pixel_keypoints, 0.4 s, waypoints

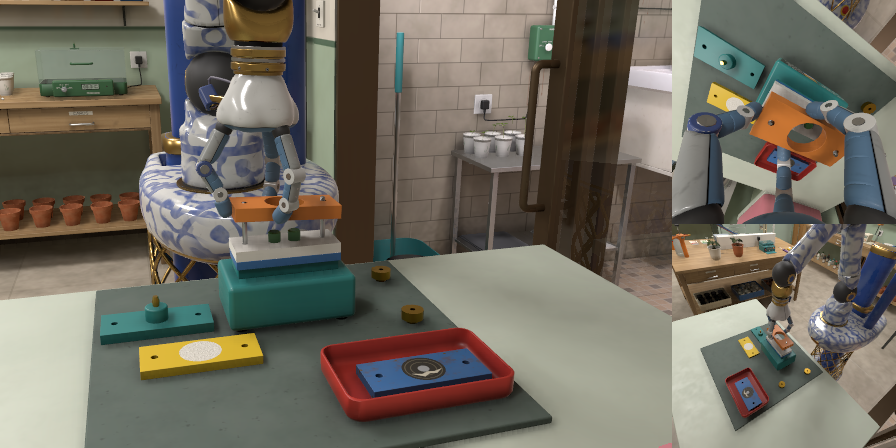R -91 -23 790, -4 96 27, 95 -5 30, 57, tips 0 -36 146, 31 19 146, -33 19 146. Base. Camera 365, 1 -95 -30

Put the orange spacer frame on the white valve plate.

R418337499394493509447487501t500513496i482491494m520492494 B500500500
